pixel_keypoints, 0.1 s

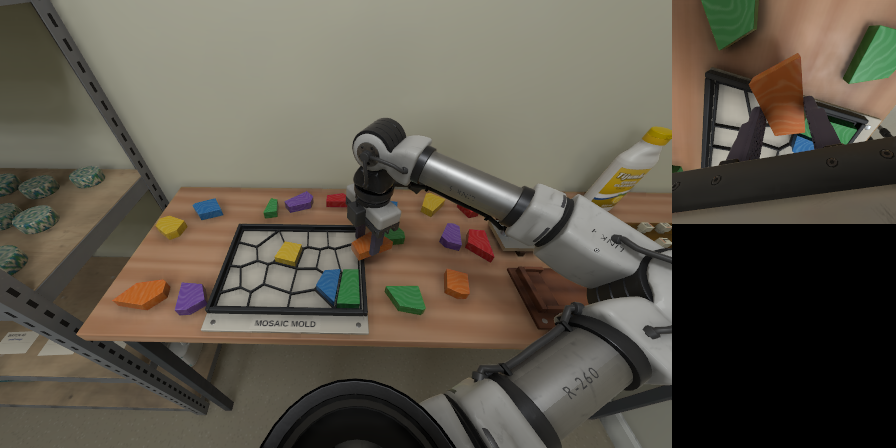R 67 36 562, 0 70 71, 50 61 -61, 43. Base. Camera 502, 0 -70 -71

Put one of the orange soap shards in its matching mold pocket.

R528460498514515487535534511 B500500500
